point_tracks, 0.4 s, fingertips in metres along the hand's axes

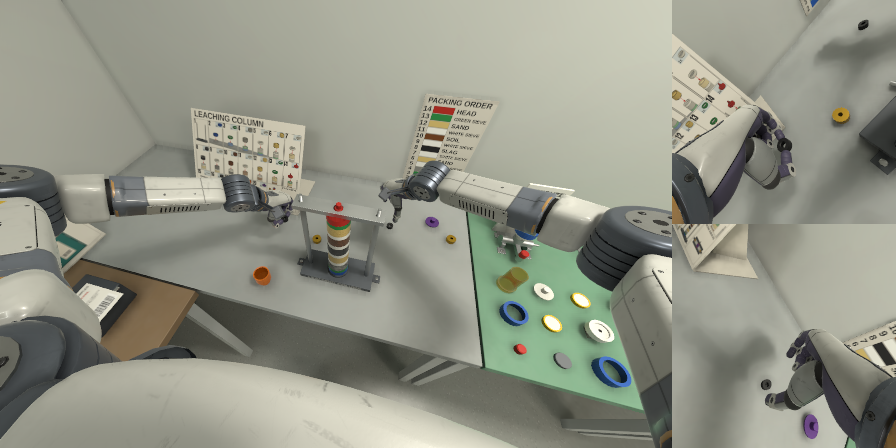R 167 -48 754, 0 62 78, -32 -74 59, 42, tips 15 4 125, 16 77 109, 6 44 74, -10 40 66, -22 39 60. L -164 -13 761, 0 62 78, -51 67 -54, 9, tips 17 -30 106, 18 -61 108, 6 -45 64, -10 -42 58, -22 -41 52. Base. Head 15 51. Camera 655, 0 -63 -78
0: (395.6, 178.3, 0.660)
1: (392.5, 214.7, 0.736)
2: (383.8, 200.9, 0.772)
3 thumb: (0.015, 0.004, 0.125)
4 index: (0.016, 0.077, 0.109)
5 middle: (0.006, 0.044, 0.074)
6 ring: (-0.010, 0.040, 0.066)
7 little: (-0.022, 0.039, 0.060)
10: (276.2, 191.6, 0.667)
11: (280.6, 222.0, 0.753)
12: (286.2, 216.1, 0.769)
13 thumb: (0.017, -0.030, 0.106)
14 index: (0.018, -0.061, 0.108)
15 middle: (0.006, -0.045, 0.064)
16 ring: (-0.010, -0.042, 0.058)
17 little: (-0.022, -0.041, 0.052)
base: (0.000, 0.000, 0.000)
head: (0.258, 0.893)

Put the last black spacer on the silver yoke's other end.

0: (385.6, 186.3, 0.678)
1: (382.4, 219.5, 0.757)
2: (376.5, 208.8, 0.786)
3 thumb: (0.016, 0.018, 0.107)
4 index: (0.016, 0.075, 0.108)
7 little: (-0.021, 0.039, 0.060)
10: (266.3, 167.7, 0.569)
11: (273.5, 205.7, 0.655)
12: (278.6, 199.7, 0.669)
13 thumb: (0.017, -0.031, 0.105)
14 index: (0.019, -0.057, 0.106)
15 middle: (0.006, -0.044, 0.065)
16 ring: (-0.011, -0.042, 0.058)
17 little: (-0.021, -0.040, 0.053)
